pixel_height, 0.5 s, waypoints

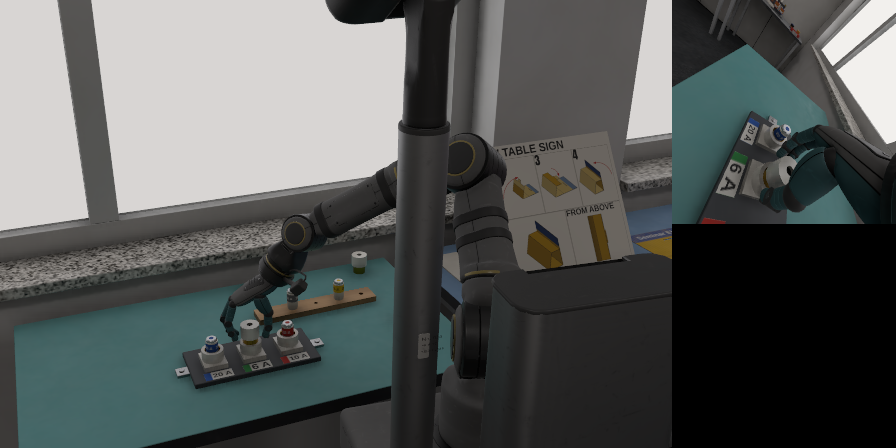R -157 734 1195, 2 100 1, -100 2 0, 41, tips 12 12 104, 20 66 105, 5 66 105. Base. Camera 792, 0 40 92, 100 1 0

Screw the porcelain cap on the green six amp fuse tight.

R249328063497362502491t500506500i500495500m500495500 B500500500
